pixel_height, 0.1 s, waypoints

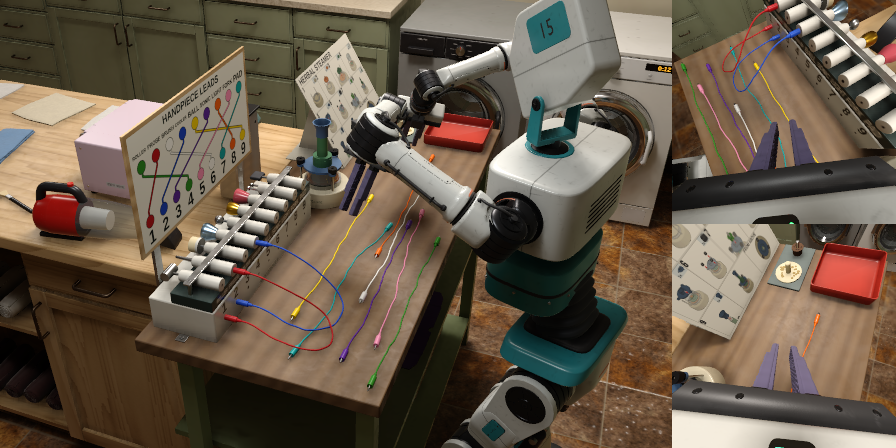R 205 989 1944, -10 85 51, 98 19 -11, 21. L 29 978 1560, -38 85 -35, -72 -4 69, 21. Base. Camera 1119, 0 55 84, 100 0 0

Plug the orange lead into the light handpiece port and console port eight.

R426137101505520482500 L373213112494467500500 B500500500
